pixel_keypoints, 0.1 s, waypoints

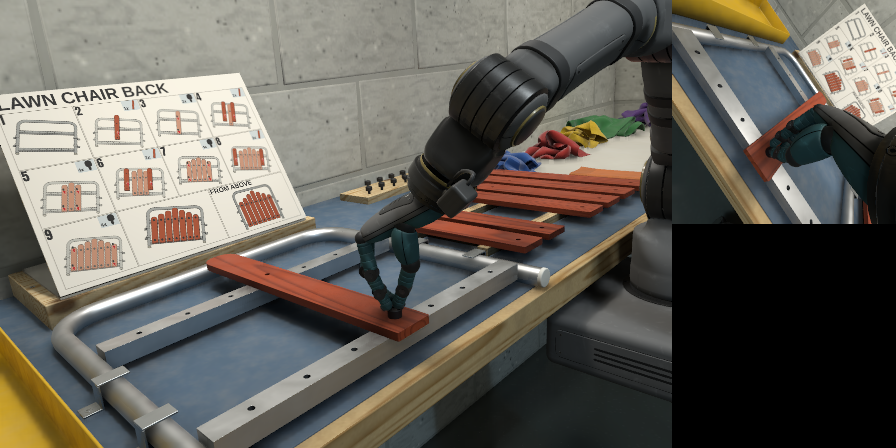R 57 75 551, 9 96 27, -84 -7 53, 0, tips 12 33 104, 20 42 105, 5 45 105. Base. Camera 289, -10 -96 -27

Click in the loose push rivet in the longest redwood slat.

R547451505566624503545619507t501505498i499497499m500496498 B500500500
